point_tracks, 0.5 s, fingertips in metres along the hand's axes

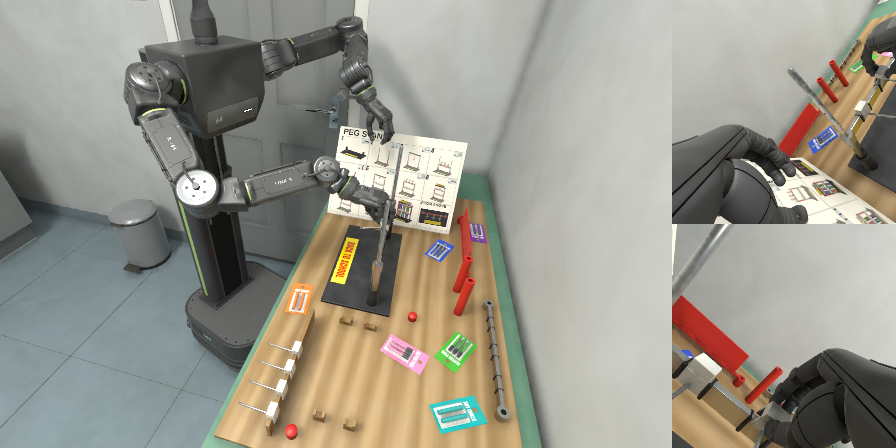R 125 -11 889, 36 80 48, 90 -16 -40, 9, tips 13 28 104, 20 50 105, 5 50 105, -9 35 47, -18 35 43. L 128 -259 1032, 1 81 59, -83 -32 46, 26, tips 12 -20 104, 20 -58 105, 5 -59 105, -9 -34 55, -18 -33 50. Base. Camera 706, 4 -80 -60
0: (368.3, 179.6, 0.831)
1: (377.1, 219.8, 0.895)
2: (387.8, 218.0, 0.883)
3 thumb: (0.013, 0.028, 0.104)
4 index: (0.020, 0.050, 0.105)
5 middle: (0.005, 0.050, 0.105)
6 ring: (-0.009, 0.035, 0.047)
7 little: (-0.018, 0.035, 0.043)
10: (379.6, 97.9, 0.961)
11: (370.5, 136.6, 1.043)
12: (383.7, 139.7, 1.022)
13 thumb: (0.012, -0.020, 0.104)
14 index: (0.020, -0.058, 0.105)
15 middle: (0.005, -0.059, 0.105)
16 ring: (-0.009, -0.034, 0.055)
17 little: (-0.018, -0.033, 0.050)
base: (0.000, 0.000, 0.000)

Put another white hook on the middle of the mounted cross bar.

0: (387.4, 180.0, 0.820)
1: (381.5, 219.9, 0.893)
2: (389.1, 220.7, 0.888)
3 thumb: (0.015, 0.044, 0.098)
4 index: (0.019, 0.041, 0.102)
5 middle: (0.005, 0.044, 0.102)
10: (379.7, 97.9, 0.961)
11: (370.6, 136.6, 1.043)
12: (383.8, 139.7, 1.022)
16 ring: (-0.009, -0.033, 0.055)
17 little: (-0.017, -0.033, 0.050)
